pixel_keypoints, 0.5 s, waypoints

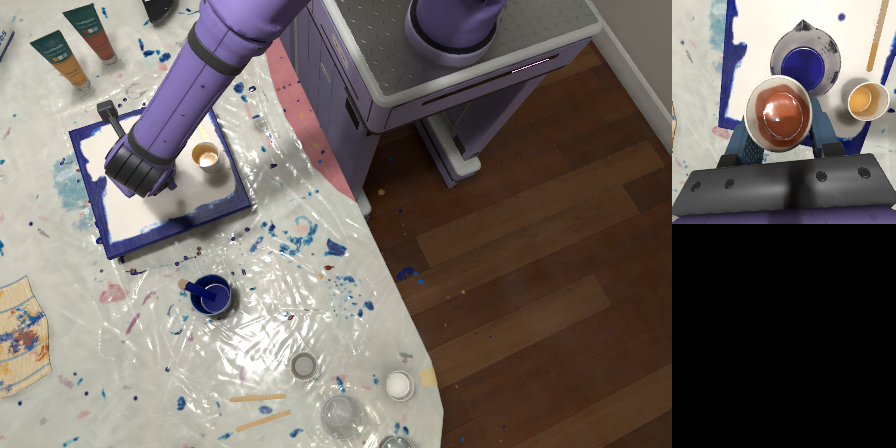R -350 -97 813, -38 -7 92, 72 -64 25, 45. Camera 991, 7 -29 -95

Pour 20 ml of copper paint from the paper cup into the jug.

R297357516302410522328381520
